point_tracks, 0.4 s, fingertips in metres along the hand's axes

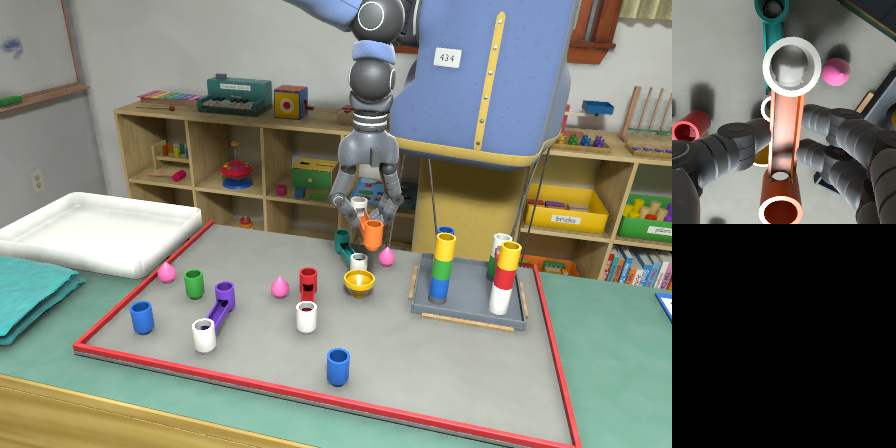R 56 -11 938, -2 89 45, 98 -8 20, 18, tips 0 -20 176, 15 20 177, -15 20 178. Base. Camera 548, 3 -90 -44
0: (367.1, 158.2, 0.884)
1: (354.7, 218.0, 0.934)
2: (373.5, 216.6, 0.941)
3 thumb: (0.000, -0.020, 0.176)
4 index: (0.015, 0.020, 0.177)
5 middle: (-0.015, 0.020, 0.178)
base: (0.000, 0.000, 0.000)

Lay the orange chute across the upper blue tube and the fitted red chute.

0: (416.2, 148.0, 0.878)
1: (406.7, 209.5, 0.925)
2: (414.4, 206.3, 0.939)
3 thumb: (0.000, 0.004, 0.165)
4 index: (0.015, 0.002, 0.170)
5 middle: (-0.015, 0.000, 0.170)
